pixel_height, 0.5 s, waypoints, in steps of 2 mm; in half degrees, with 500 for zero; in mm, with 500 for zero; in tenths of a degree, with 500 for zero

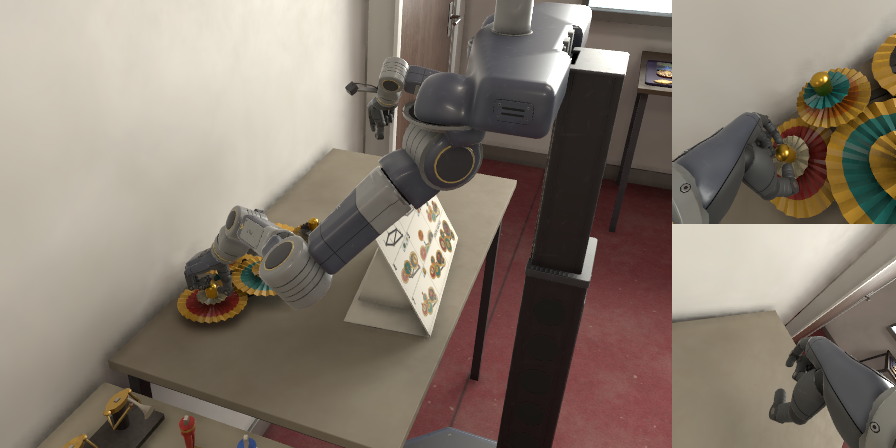R 112 734 1743, 0 100 -1, -16 1 99, 22, tips 17 21 106, 17 73 107, 7 43 74, -10 40 66, -21 39 60. L -277 888 1220, 0 100 1, 93 0 -38, 20, tips 17 -23 107, 17 -71 108, 7 -44 74, -10 -40 66, -21 -39 60. Base. Camera 1735, 0 50 86, 100 0 0

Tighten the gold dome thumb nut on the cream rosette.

R375135500t500500500i500500500m500501499r500500500l500500500 L209291424500503500492t500497500i500507500m500500500r500500500l500500499 B500500500
